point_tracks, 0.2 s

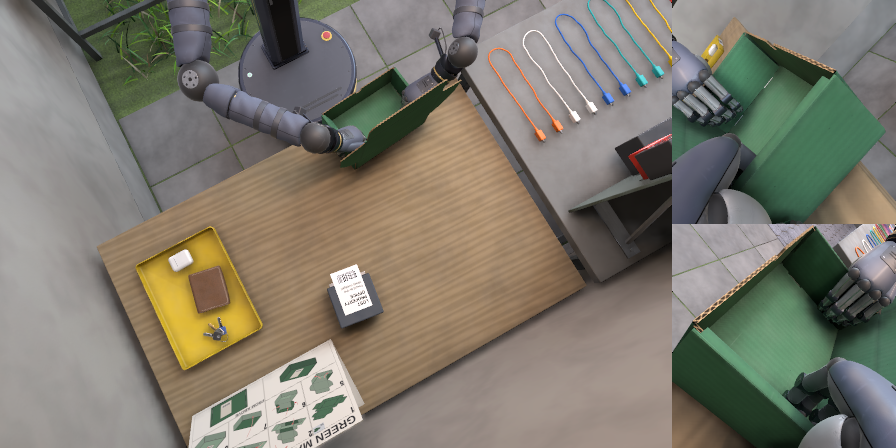R 32 -211 1194, 3 33 94, 81 -56 17, 23, tips 15 31 122, 20 69 124, 4 69 124, -12 67 122, -28 69 109. L 224 -345 1224, 2 30 95, 91 -41 11, 4, tips 15 -33 125, 19 -52 123, 4 -52 122, -12 -49 121, -27 -53 109. Base. Camera 1174, 0 -15 -99
0: (346.0, 127.0, 1.080)
1: (340.3, 153.7, 1.190)
2: (352.2, 145.9, 1.197)
3: (0.015, 0.031, 0.122)
4: (0.020, 0.069, 0.124)
5: (0.004, 0.069, 0.124)
6: (-0.012, 0.067, 0.122)
7: (-0.028, 0.069, 0.109)
10: (417.3, 81.0, 1.110)
11: (414.2, 105.0, 1.226)
12: (407.0, 108.1, 1.223)
13: (0.015, -0.033, 0.125)
14: (0.019, -0.052, 0.123)
15: (0.004, -0.052, 0.122)
16: (-0.012, -0.049, 0.121)
17: (-0.027, -0.053, 0.109)
base: (0.000, 0.000, 0.000)

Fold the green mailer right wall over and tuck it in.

0: (345.3, 130.4, 1.094)
1: (340.9, 154.8, 1.205)
2: (348.5, 149.8, 1.210)
3: (0.018, 0.054, 0.113)
4: (0.021, 0.055, 0.120)
5: (0.004, 0.065, 0.123)
6: (-0.012, 0.063, 0.121)
10: (415.2, 85.4, 1.128)
11: (412.0, 108.6, 1.244)
12: (406.1, 111.1, 1.242)
13: (0.019, -0.069, 0.109)
14: (0.019, -0.040, 0.118)
15: (0.004, -0.051, 0.121)
16: (-0.011, -0.048, 0.120)
base: (0.000, 0.000, -0.001)
